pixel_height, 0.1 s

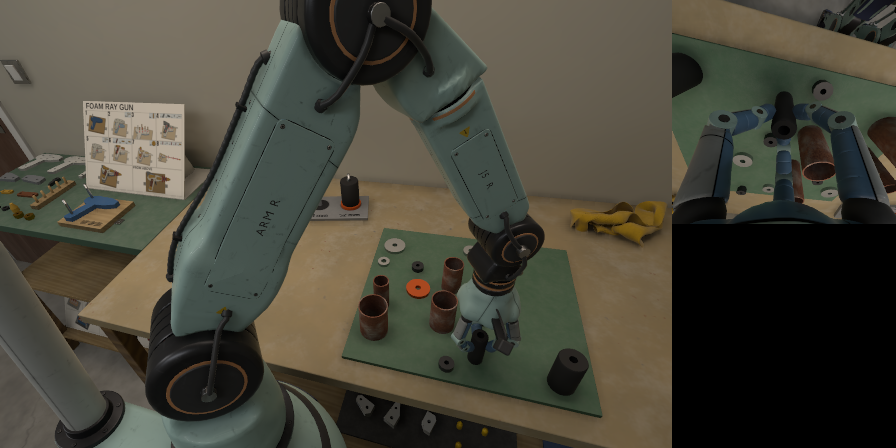R 199 596 394, 1 100 0, -82 1 58, 21, tips 0 -19 145, 16 10 146, -15 8 145. Base. Camera 664, -6 62 78, 100 9 0

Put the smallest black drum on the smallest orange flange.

R478338073500500500484t500519490i476485485m524486484 B500500500
